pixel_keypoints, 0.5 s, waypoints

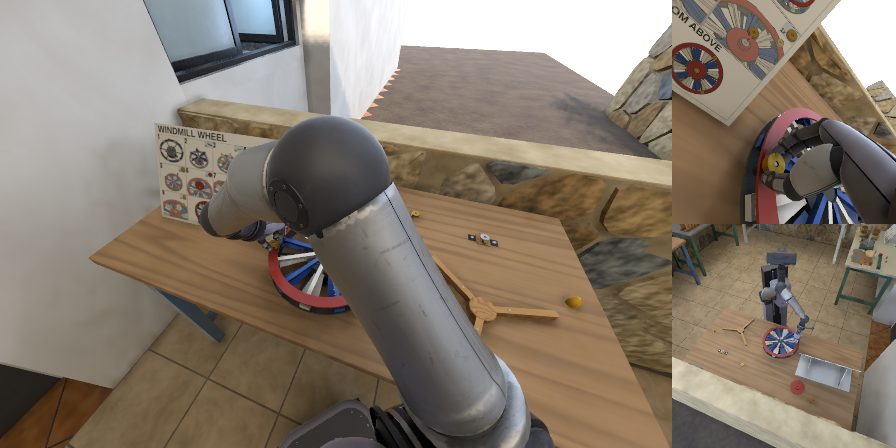R -160 49 580, -2 70 72, 53 -60 60, 18, tips 13 23 104, 19 54 105, 5 52 105, -9 36 47. Base. Head -26 46. Camera 540, 0 -70 -72

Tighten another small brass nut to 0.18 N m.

R427476499434526522442529478t504517495i500492497m500495498r500500500 B500500500 E500500
